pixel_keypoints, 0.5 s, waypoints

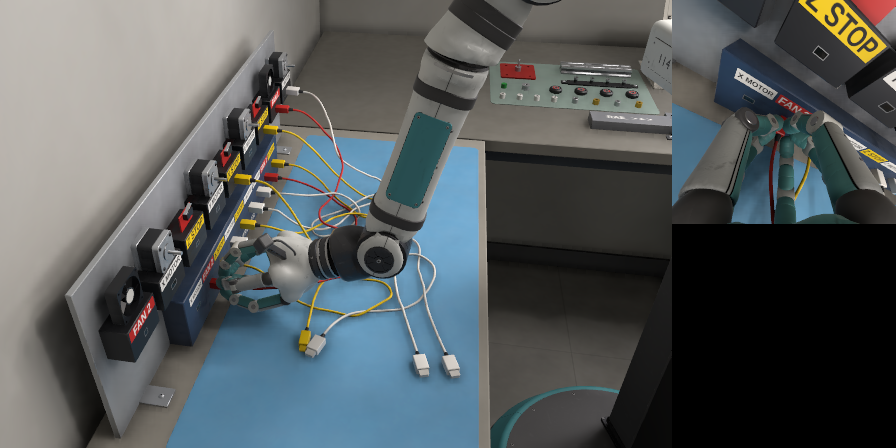R -162 82 958, -91 21 37, 31 -27 91, 14, tips 0 -14 145, 10 -3 143, 8 12 145, -7 15 146, -15 -9 147. Camera 688, -1 -81 -59

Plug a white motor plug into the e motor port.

R507525484428558483448538508t500484502i519493503m509513502r489510501l486499500
